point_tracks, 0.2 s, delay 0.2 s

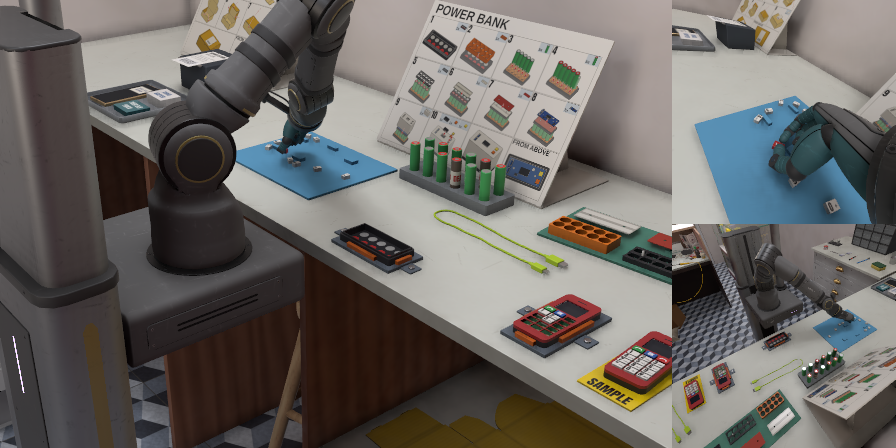R -97 -140 1703, -45 71 54, 37 -40 84, 0, tips 15 29 91, 15 46 92, 5 37 57. Base. Camera 640, 0 -90 -44
0: (311.3, 99.8, 1.638)
1: (281.5, 151.1, 1.695)
2: (286.1, 147.5, 1.712)
3: (0.015, 0.029, 0.091)
4: (0.015, 0.046, 0.092)
5: (0.005, 0.037, 0.057)
base: (0.000, 0.000, 0.000)

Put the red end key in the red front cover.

0: (340.0, 104.5, 1.577)
1: (312.2, 153.8, 1.650)
2: (320.0, 151.5, 1.663)
3: (0.015, 0.031, 0.089)
4: (0.016, 0.043, 0.091)
